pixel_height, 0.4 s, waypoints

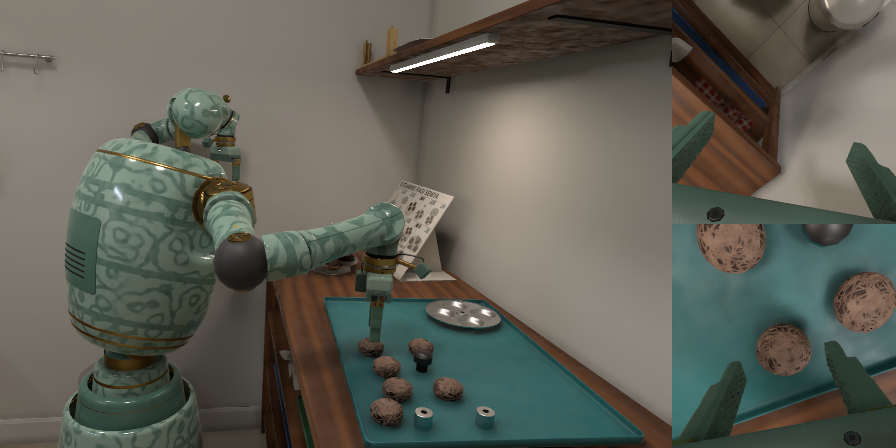R 102 390 929, -1 100 -1, -6 -1 -100, 66. L -363 209 1661, 0 100 0, -73 0 69, 110. Base. Camera 450, 1 19 98, 100 -6 0

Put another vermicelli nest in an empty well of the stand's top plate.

R370340030 L224181241 B500500500
